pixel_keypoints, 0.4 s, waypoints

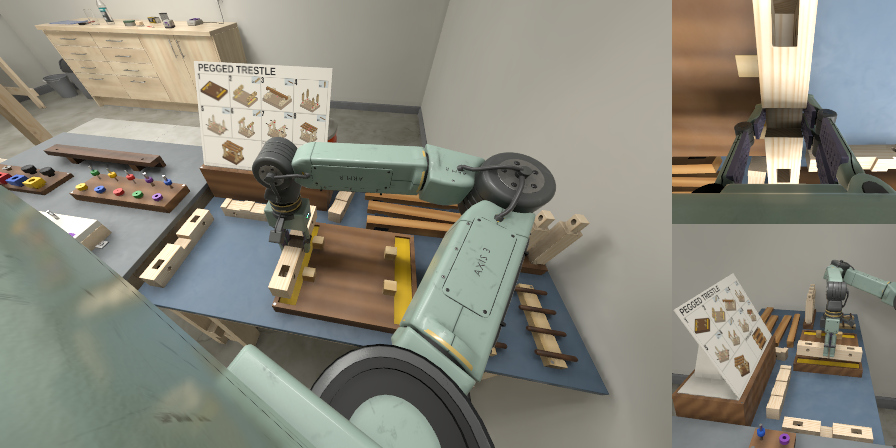R -103 53 578, 0 64 77, -98 -14 12, 43. Base. Head 31 49. Camera 574, 0 -66 -75

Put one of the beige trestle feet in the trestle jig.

R455494540471540535453536533 B500500500
